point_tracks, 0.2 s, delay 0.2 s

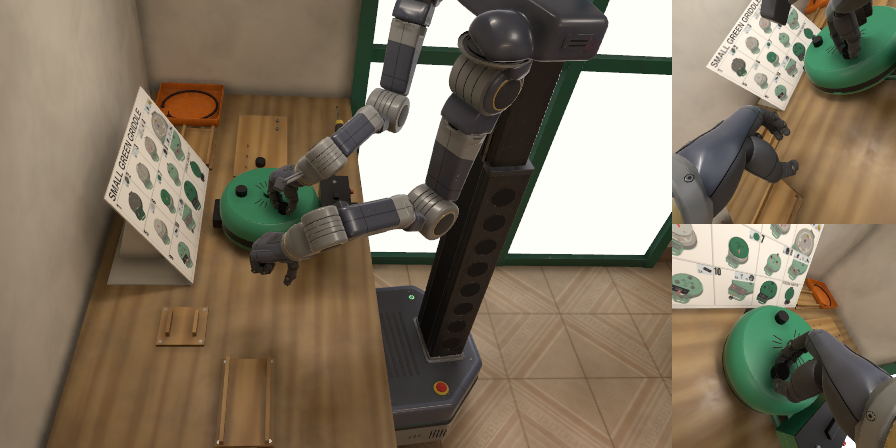R -124 -42 1436, -8 72 69, -68 -54 49, 20, tips 14 29 124, 24 63 126, 6 64 125, -10 43 56, -22 42 51. L -122 100 1226, -8 72 69, 82 44 -36, 41, tips 15 -19 125, 24 -74 125, 6 -75 125, -10 -40 66, -21 -39 59. Base. Camera 1092, 8 -72 -69
0: (283.7, 165.7, 1.353)
1: (288.3, 209.7, 1.426)
2: (277.5, 200.9, 1.446)
3: (0.014, 0.029, 0.124)
4: (0.024, 0.063, 0.126)
5: (0.006, 0.064, 0.125)
6: (-0.010, 0.043, 0.056)
7: (-0.022, 0.042, 0.051)
10: (276.1, 230.2, 1.144)
11: (287.1, 279.2, 1.215)
12: (263.6, 265.2, 1.237)
13: (0.015, -0.019, 0.125)
14: (0.024, -0.074, 0.125)
15: (0.006, -0.075, 0.125)
16: (-0.010, -0.040, 0.066)
17: (-0.021, -0.039, 0.059)
base: (0.000, 0.000, 0.000)

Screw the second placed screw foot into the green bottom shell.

0: (283.9, 165.7, 1.353)
1: (285.1, 208.6, 1.428)
2: (281.4, 201.9, 1.444)
3: (0.017, 0.040, 0.121)
4: (0.023, 0.056, 0.124)
5: (0.006, 0.059, 0.123)
10: (276.1, 230.1, 1.144)
11: (287.2, 279.2, 1.215)
12: (263.6, 265.1, 1.237)
13: (0.015, -0.019, 0.124)
14: (0.024, -0.075, 0.125)
15: (0.006, -0.074, 0.126)
17: (-0.021, -0.039, 0.060)
